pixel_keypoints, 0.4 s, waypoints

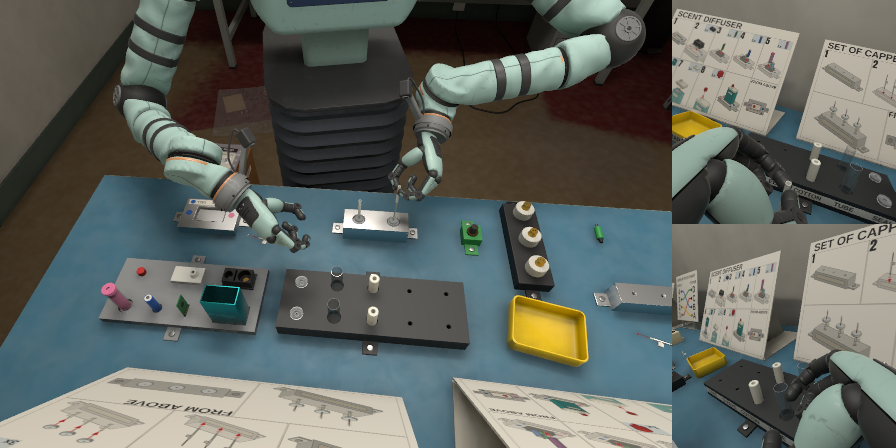R -45 7 627, 81 18 55, 22 78 -58, 18, tips 13 18 91, 14 61 91, 5 37 63. L 101 -50 655, -72 66 21, -50 -70 52, 0, tips 15 -31 90, 16 -45 92, 5 -36 61. Camera 618, -1 -59 -81

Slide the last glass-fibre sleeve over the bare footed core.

R401484500t500500501i500500500m500499500 L614381503t500500500i500500500m500500500
